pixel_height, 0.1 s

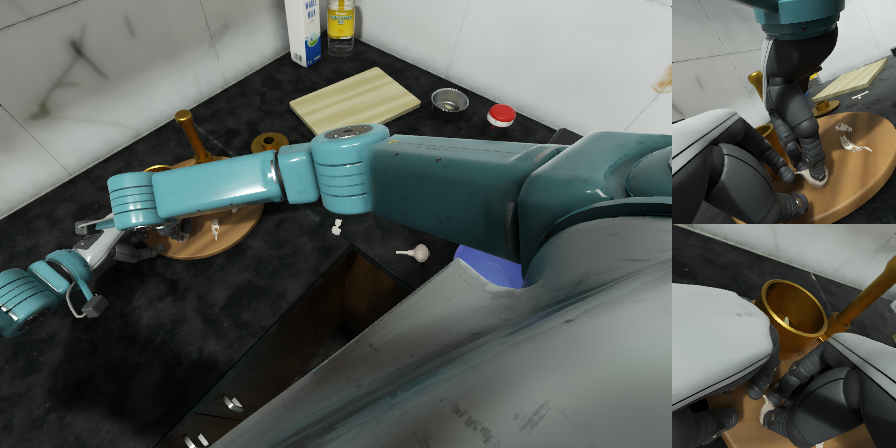R -303 547 334, -12 98 -13, -11 11 99, 1, tips 15 38 123, 23 54 125, 4 55 125. L -335 540 313, 36 85 38, -7 43 -90, 6, tips 15 -31 124, 15 -61 125, 6 -44 75. Base. Head -37 57. Camera 583, 0 84 54, 100 0 0

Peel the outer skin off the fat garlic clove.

R180232031500500500499t505522490i498486494m500494497 L158238042t500500500i499500500m500500499 B500500500 E499500
